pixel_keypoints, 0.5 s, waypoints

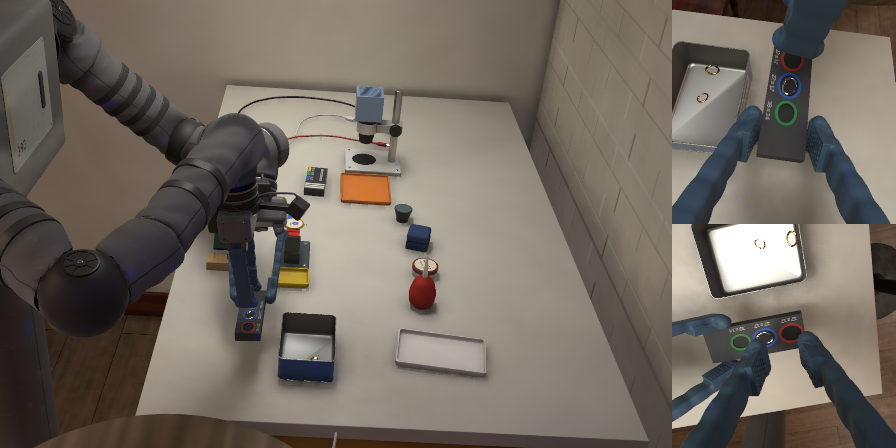R -136 103 1346, 4 85 52, -4 52 -85, 26. L -136 114 1438, -3 97 -23, -100 -3 1, 39. Camera 944, 7 -85 -52

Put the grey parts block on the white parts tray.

R355544418407617423395666397 L454494490449602489479597496
